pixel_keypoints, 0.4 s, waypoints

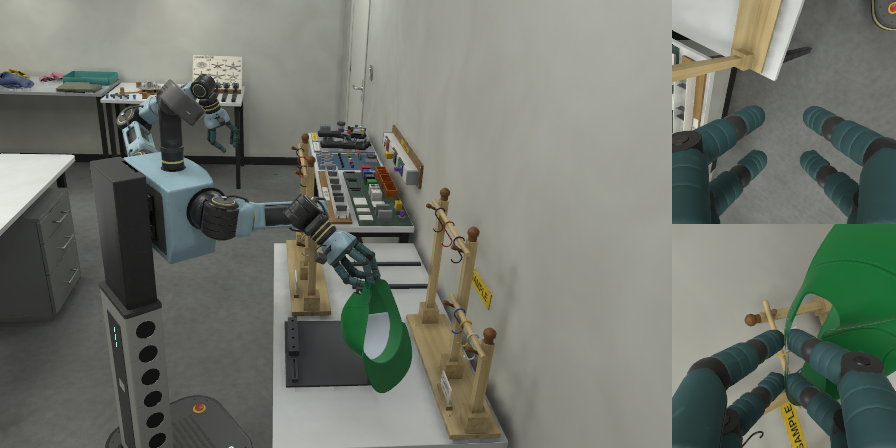R 79 125 1338, 72 69 -5, -56 62 55, 0, tips 18 -7 132, 19 8 132, -19 8 132, -19 -6 133. L -382 -278 2020, 26 80 54, -86 45 -25, 25, tips 18 21 131, 19 -21 131, -19 -21 131, -19 20 131. Base. Camera 1060, 5 -91 -42

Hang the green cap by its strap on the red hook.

R496524501535574501530581501t500520490i500472484m500471483r500530482 L378335501384386500399376501t500500500i500500500m500500500r500500500 B464593510
